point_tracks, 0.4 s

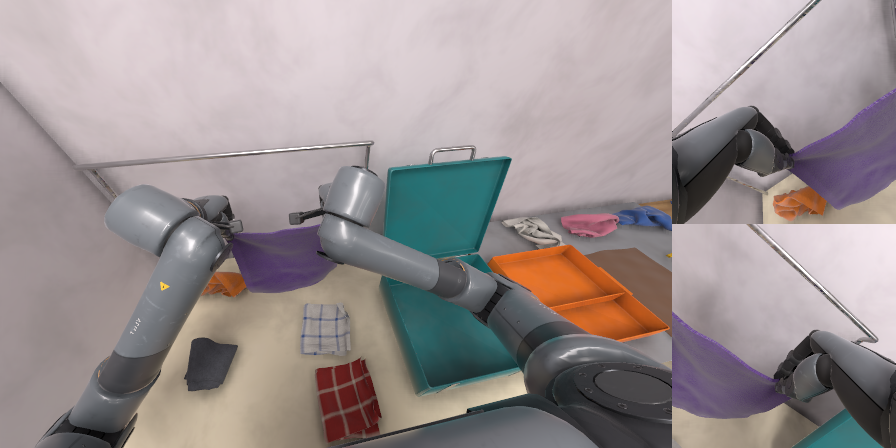R -15 -11 535, -3 58 82, -18 -81 56, 0, tips 15 40 124, 24 52 125, 6 52 126, -13 48 121. L -241 18 506, -3 57 82, 18 81 -56, 0, tips 16 -39 125, 24 -52 125, 6 -51 125, -13 -48 121. Base. Head -10 45. Camera 681, 0 -71 -71
0: (329.4, 181.8, 0.437)
1: (329.4, 221.7, 0.530)
2: (328.0, 215.0, 0.541)
3: (0.015, 0.040, 0.124)
4: (0.024, 0.052, 0.125)
5: (0.006, 0.052, 0.126)
6: (-0.013, 0.048, 0.121)
10: (204.8, 195.2, 0.407)
11: (228.0, 234.8, 0.500)
12: (228.8, 227.4, 0.511)
13: (0.016, -0.039, 0.125)
14: (0.024, -0.052, 0.125)
15: (0.006, -0.051, 0.125)
16: (-0.013, -0.048, 0.121)
base: (0.000, 0.000, 0.000)
head: (-0.174, 0.786)

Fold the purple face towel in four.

0: (329.3, 182.0, 0.438)
1: (329.3, 221.8, 0.530)
2: (327.9, 215.2, 0.541)
3: (0.019, 0.061, 0.116)
4: (0.023, 0.041, 0.120)
5: (0.006, 0.043, 0.122)
6: (-0.012, 0.048, 0.121)
10: (204.8, 195.4, 0.408)
11: (228.0, 234.9, 0.500)
12: (228.8, 227.6, 0.512)
13: (0.019, -0.062, 0.116)
14: (0.023, -0.037, 0.120)
15: (0.006, -0.044, 0.122)
